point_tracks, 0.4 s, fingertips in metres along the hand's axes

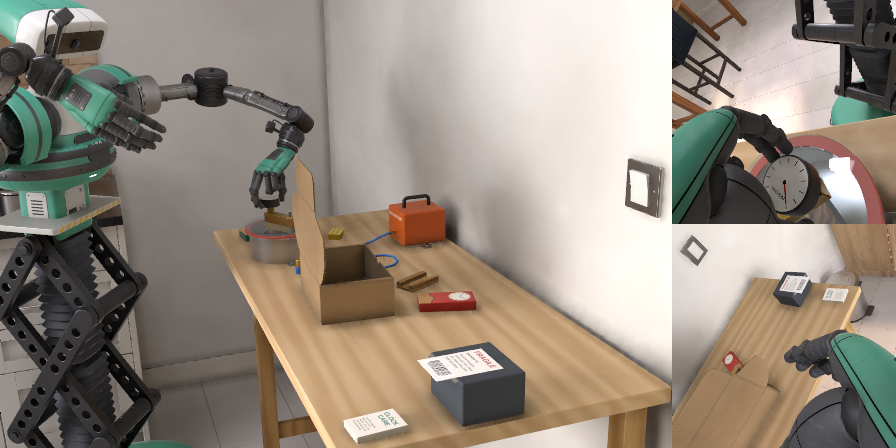R -341 -189 1380, 59 21 78, 61 52 -60, 96, tips 15 -12 123, 21 106 124, 4 106 125, -13 107 122, -28 104 102. L -170 -63 2029, 4 95 30, 71 -24 66, 60, tips 16 -9 124, 24 -84 126, 6 -84 126, -10 -41 65, -21 -40 58. Base. Camera 659, -4 -96 -29
0: (84.2, 92.4, 1.286)
1: (126.4, 101.6, 1.415)
2: (156.9, 130.3, 1.345)
3 thumb: (0.015, -0.012, 0.123)
4 index: (0.021, 0.106, 0.124)
5 middle: (0.004, 0.106, 0.125)
6 ring: (-0.013, 0.107, 0.122)
7 little: (-0.028, 0.104, 0.102)
10: (266.1, 153.4, 1.993)
11: (280.8, 195.6, 2.055)
12: (257.2, 202.2, 2.003)
13 thumb: (0.016, -0.009, 0.124)
14 index: (0.024, -0.084, 0.126)
15 middle: (0.006, -0.084, 0.126)
16 ring: (-0.010, -0.041, 0.065)
17 little: (-0.021, -0.040, 0.058)
base: (0.000, 0.000, 0.000)

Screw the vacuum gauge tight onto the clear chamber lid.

0: (83.8, 92.5, 1.286)
1: (126.1, 101.7, 1.415)
2: (156.6, 130.4, 1.345)
10: (265.5, 152.9, 1.994)
11: (268.4, 194.5, 2.067)
12: (268.9, 202.4, 1.991)
15 middle: (0.007, -0.084, 0.125)
16 ring: (-0.010, -0.041, 0.066)
17 little: (-0.021, -0.039, 0.060)
